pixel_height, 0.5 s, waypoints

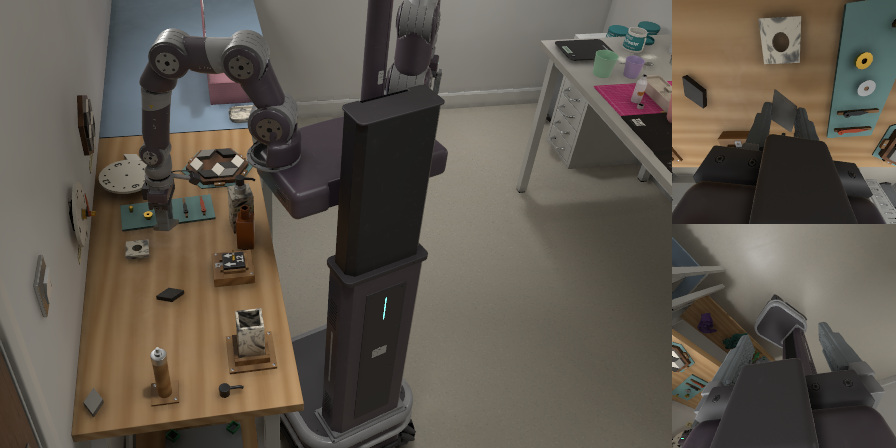R 288 1059 1859, 0 100 0, 97 0 -23, 94. L -393 1237 1453, 1 100 -1, 2 1 100, 35. Base. Camera 1336, 3 64 76, 100 -5 0

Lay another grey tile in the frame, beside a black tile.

R416093276500500500500 L186182091500488500492 B500500500
